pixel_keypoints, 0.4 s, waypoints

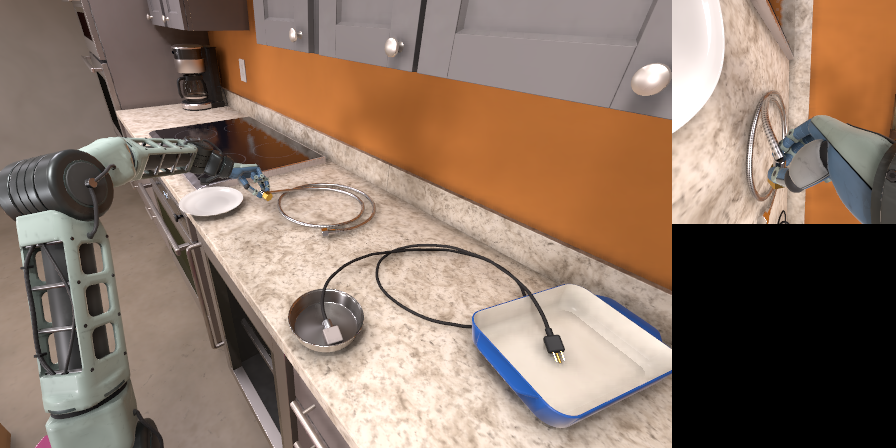R -224 -97 1029, 63 76 13, 51 -54 67, 10, tips 13 27 104, 20 49 105, 5 49 105, -8 35 48, -18 35 43. Camera 550, 2 -85 -53

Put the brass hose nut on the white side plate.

R374398525395447522400443515t501513496i499493497m500495498r500501499l501499501
